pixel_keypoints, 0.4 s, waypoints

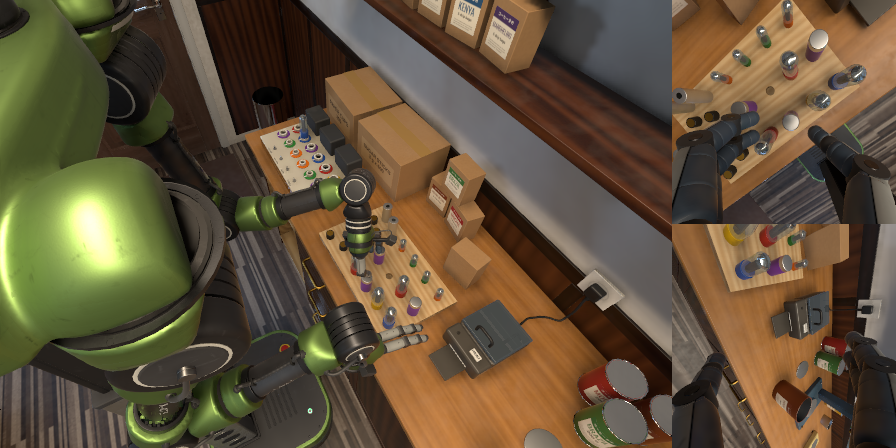R 122 270 777, 65 23 72, 67 -62 -41, 126, tips 0 -75 146, 12 74 147, -12 74 147. L 92 96 950, 29 54 79, -30 84 -46, 53, tips 0 35 145, 12 -35 146, -12 -34 147. Base. Camera 996, -2 -59 -81

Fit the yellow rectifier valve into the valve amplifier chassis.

R522688500i500500500m500500500 L545554468540608471545564481t500500500i500500500m500499500 B500500500
